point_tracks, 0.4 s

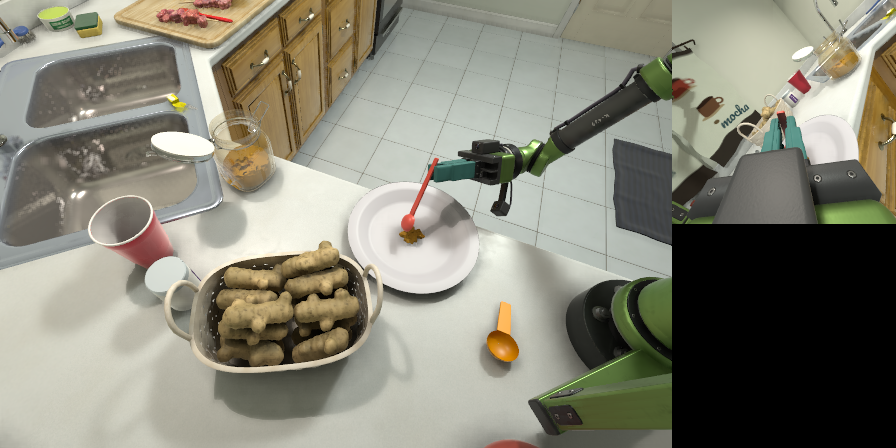R 182 -92 569, -96 17 -24, -28 -33 90, 10. Camera 533, 0 -54 -84
0: (493.3, 163.4, 0.597)
1: (441.8, 173.1, 0.556)
2: (432.3, 170.1, 0.582)

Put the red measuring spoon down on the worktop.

0: (494.1, 163.9, 0.595)
1: (439.5, 172.1, 0.560)
2: (433.4, 170.4, 0.579)
